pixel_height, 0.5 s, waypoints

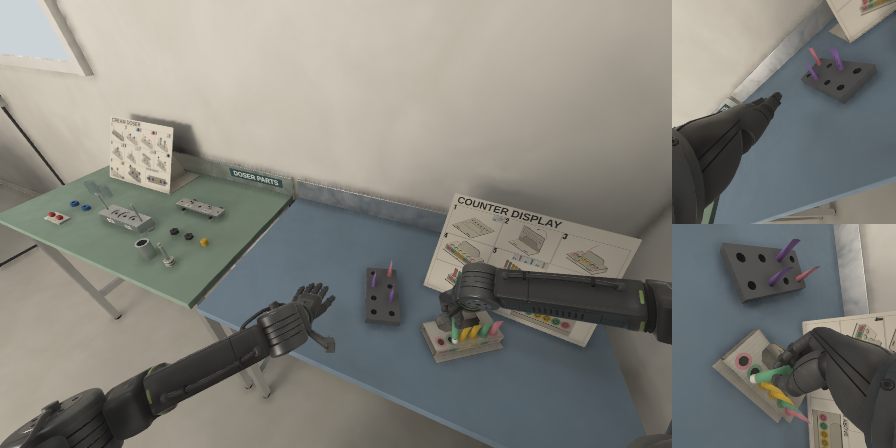R 289 592 328, 32 91 -27, -20 34 92, 3, tips 13 31 104, 19 47 105, 6 46 105, -8 35 47, -18 35 42. L -52 577 323, 2 100 9, -22 9 -97, 25, tips 46 -87 62, 23 -121 81, 4 -129 86, -15 -122 82, -33 -103 71. Base. Camera 691, 0 65 76, 100 0 0

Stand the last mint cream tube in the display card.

R453320093500491508497t502512496i499494498m500494497r500498502l501499501 L313320113499501500499t501500500i500500500m500500500r500500500l500500500 B500500500
